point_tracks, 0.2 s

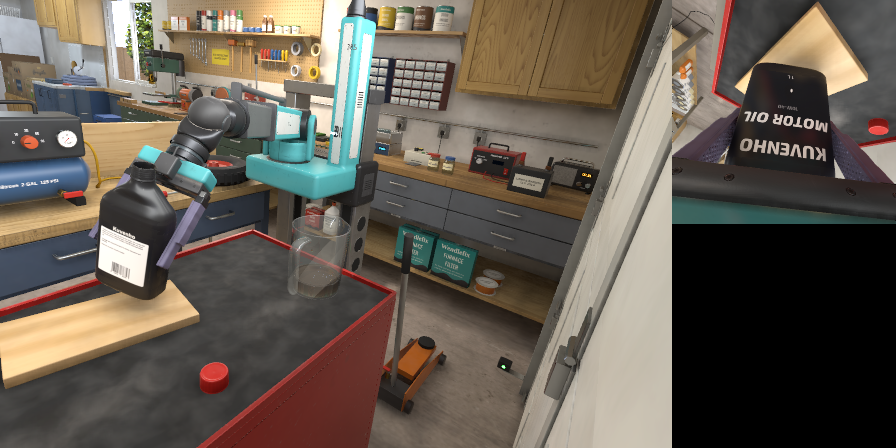R -334 37 607, -38 88 -30, 93 36 -9, 113. Camera 1380, 10 -93 -36
0: (168.2, 183.5, 0.642)
1: (95.7, 230.7, 0.613)
2: (166.9, 260.8, 0.601)

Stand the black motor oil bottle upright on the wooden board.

0: (139.4, 187.0, 0.617)
1: (72.1, 244.8, 0.589)
2: (140.8, 264.6, 0.571)
